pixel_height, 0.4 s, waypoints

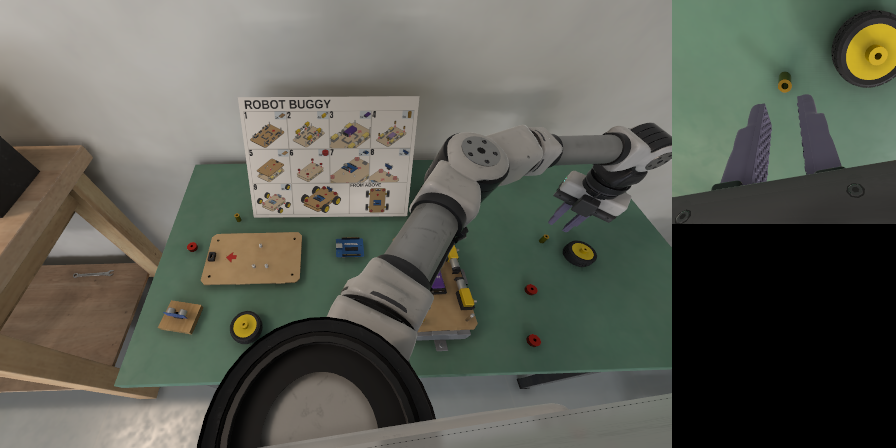R 533 551 399, 0 100 1, 75 0 -66, 22. Base. Head -7 54. Camera 634, 0 81 58, 100 0 0

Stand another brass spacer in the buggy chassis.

R546235027500500500503 B500500500
